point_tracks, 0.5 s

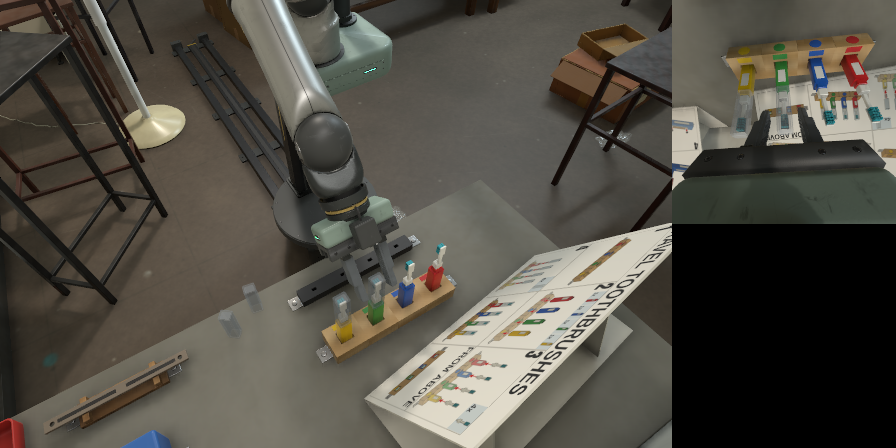R 59 91 630, 34 89 30, 87 -42 27, 40. Camera 688, -6 -62 -78
0: (348.2, 211.4, 0.594)
1: (357.6, 293.0, 0.622)
2: (391.2, 274.6, 0.638)

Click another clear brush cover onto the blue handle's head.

0: (323.9, 190.1, 0.605)
1: (333.4, 271.0, 0.635)
2: (367.3, 253.8, 0.650)
